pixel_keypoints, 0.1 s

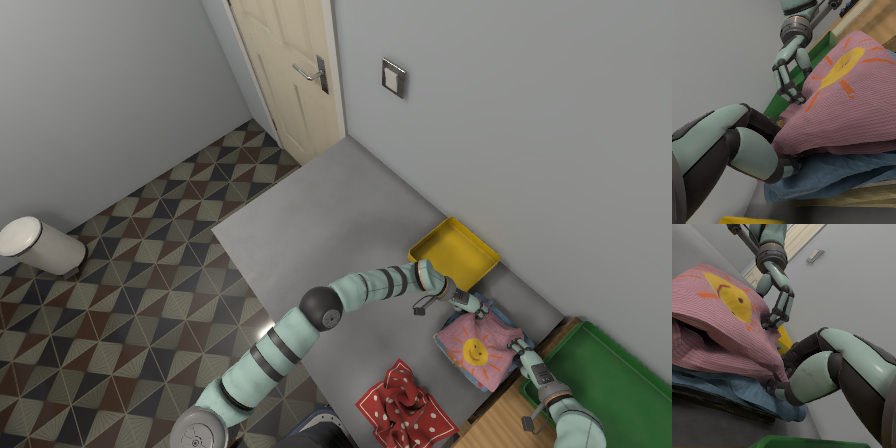R 451 327 812, 1 4 100, -23 -97 4, 12, tips 12 28 104, 18 52 105, 3 52 105. L 370 245 865, 47 54 70, -80 -8 60, 12, tips 13 -28 104, 17 -52 105, 3 -53 105. Base. Camera 983, -11 -47 -88

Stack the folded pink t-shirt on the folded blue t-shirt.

R706719498677702497673679498t500497500i500502500m500503500 L625607499625630503642635496t500505501i500495500m500497501 B500500500
